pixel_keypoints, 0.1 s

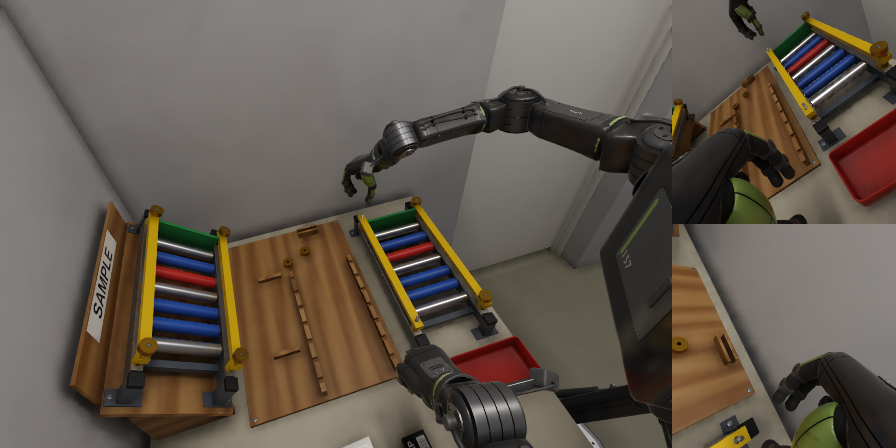R 64 -78 992, 6 71 70, -77 -41 49, 36, tips 15 21 124, 24 72 125, 6 72 125, -10 40 66, -21 39 60. L 156 272 614, 7 71 71, 30 66 -69, 35, tips 15 -22 124, 24 -72 125, 6 -72 125, -10 -40 66, -21 -39 59. Base. Camera 782, -6 -72 -70

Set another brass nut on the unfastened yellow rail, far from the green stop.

R522398499530460501516450497t500500500i500500500m500500500r500500500l500500500 L604697499601768502586725496t500500500i500500500r500500500l500500500 B536510500
